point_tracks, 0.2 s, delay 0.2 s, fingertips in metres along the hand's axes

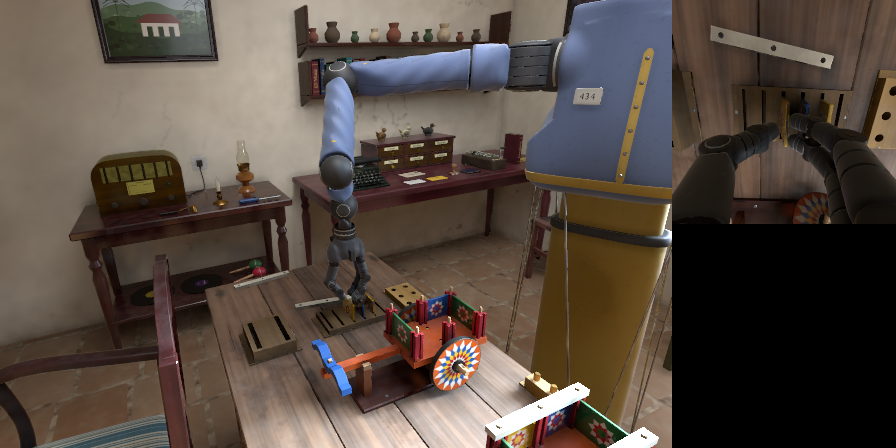R 34 200 1150, 5 94 34, 92 -18 35, 11, tips 0 -17 177, 15 16 178, -15 16 178. Base. Camera 676, -4 -94 -34
0: (344.9, 254.3, 1.109)
1: (341.8, 293.2, 1.145)
2: (351.5, 290.6, 1.156)
3 thumb: (0.000, -0.017, 0.177)
4 index: (0.015, 0.016, 0.178)
5 middle: (-0.015, 0.016, 0.178)
base: (0.000, 0.000, 0.000)

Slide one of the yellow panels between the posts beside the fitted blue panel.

0: (346.5, 256.6, 1.112)
1: (342.8, 295.3, 1.148)
2: (352.4, 292.9, 1.159)
